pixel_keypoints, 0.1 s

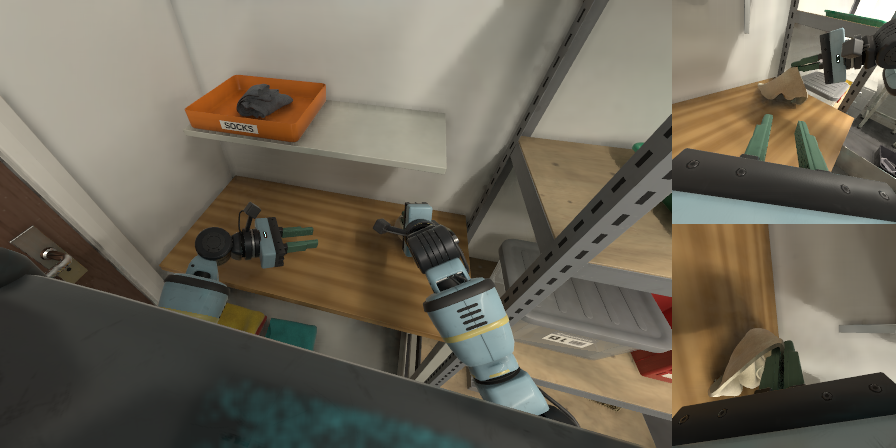R 177 -18 678, 3 -30 95, -1 -95 -30, 3. L -61 32 641, 92 -8 39, 33 70 -64, 30. Base. Head 15 47. Camera 1443, 0 -68 -73

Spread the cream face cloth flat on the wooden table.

R580513461568495469568477464 B500500500
